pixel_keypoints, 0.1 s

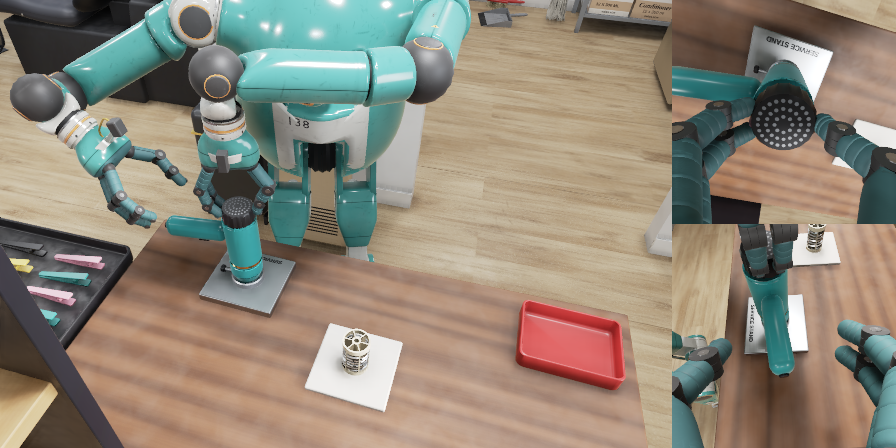R -287 -44 873, 72 63 28, -30 65 -70, 85, tips 0 -52 145, 12 51 147, -12 51 147. L -160 -30 860, -1 72 70, 100 6 -4, 44, tips 0 32 145, 12 -30 147, -12 -30 147. Base. Camera 763, 1 -73 -69

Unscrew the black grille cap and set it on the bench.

R265386500343429502308490498t500500500i500500500m500500500 L392381499417473500386470499t500502500i500500500m500500500 B500500500
